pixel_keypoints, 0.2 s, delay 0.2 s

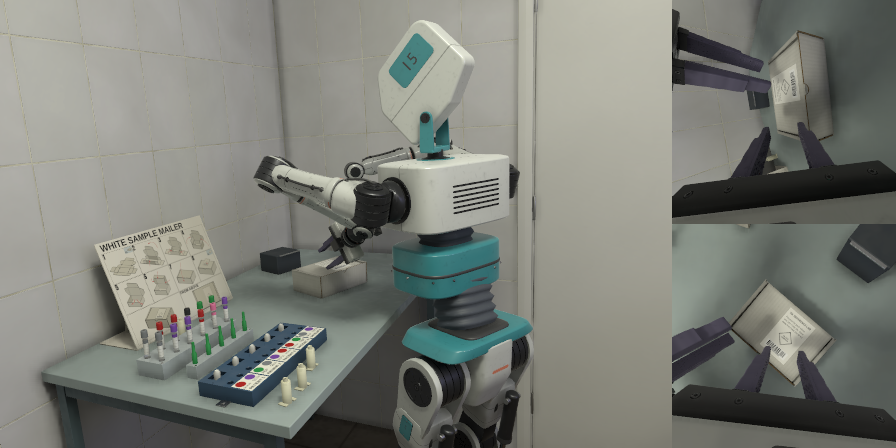R 19 73 1785, -16 97 17, 24 -13 96, 49. L -30 110 1681, -44 41 80, 43 88 -21, 50. Base. Camera 559, -6 -98 -19

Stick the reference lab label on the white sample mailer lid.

R521462520513513517518508522 L506528501494563501485534501 B500500500
